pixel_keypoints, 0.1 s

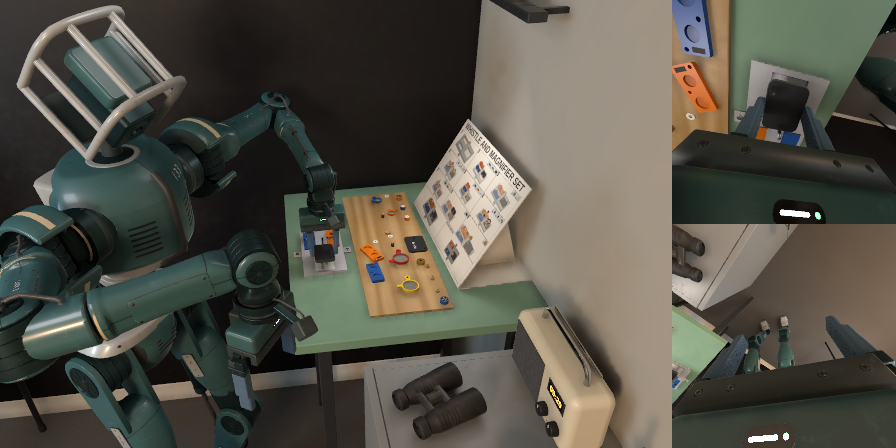R -100 221 861, 4 84 54, -43 50 -75, 110. L -32 67 1492, 4 84 53, -99 10 -9, 51. Base. Camera 904, -4 -84 -54

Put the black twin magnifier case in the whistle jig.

R424627500 L484487505475546506498543504 B500500500
